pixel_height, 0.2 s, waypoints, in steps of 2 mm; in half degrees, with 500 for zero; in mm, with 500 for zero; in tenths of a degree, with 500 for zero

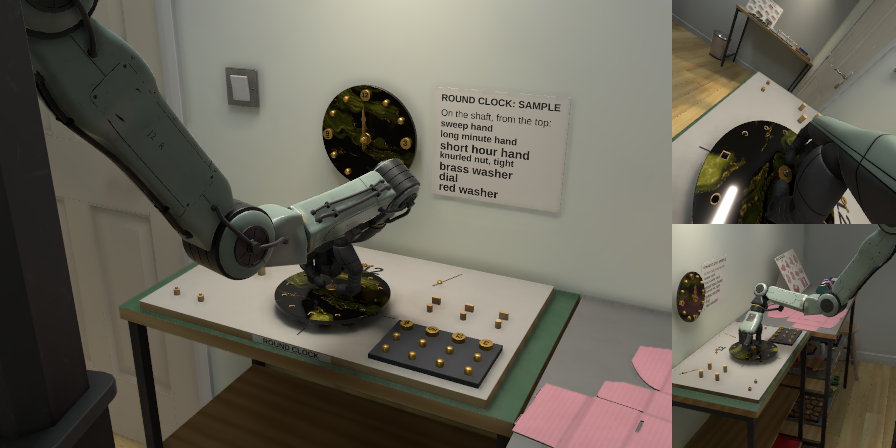R -21 624 1203, 0 100 0, -77 0 63, 15, tips 22 32 129, 23 80 130, 8 52 89, -14 48 80. Base. Camera 1517, -1 38 93, 100 2 0

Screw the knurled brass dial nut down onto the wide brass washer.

R331290446500500500495t500504500i500496500m500501500r500500501 B500500500
